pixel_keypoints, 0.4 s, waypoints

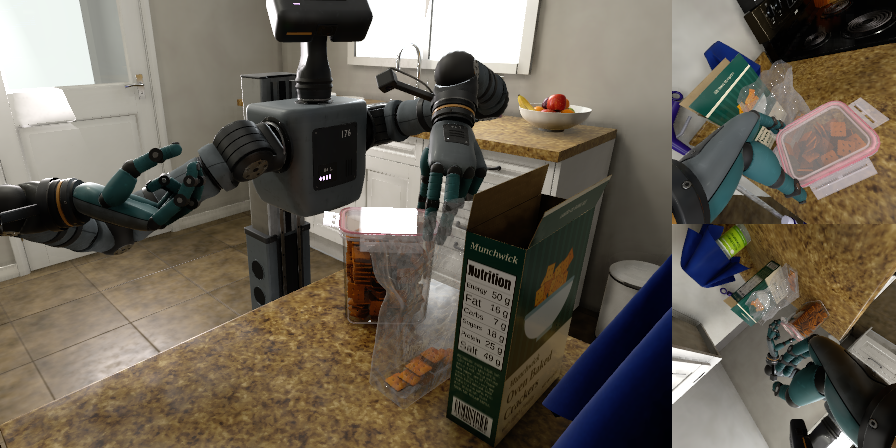R -188 -75 573, 72 -69 -6, 68 70 22, 15, tips 15 32 124, 23 62 125, 6 62 125, -10 40 66, -22 39 59. L 129 -8 659, -16 93 34, 2 -34 94, 96, tips 14 11 123, 23 -102 126, 6 -101 126, -11 -43 56, -22 -42 51. Camera 391, 0 -93 -37

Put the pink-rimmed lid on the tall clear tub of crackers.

R278508500333389499358424501t500501500i500500500m500500500r500500499l500500500 L611363499584471496597510503t499501500i500500500m500498500r501501501l500500500
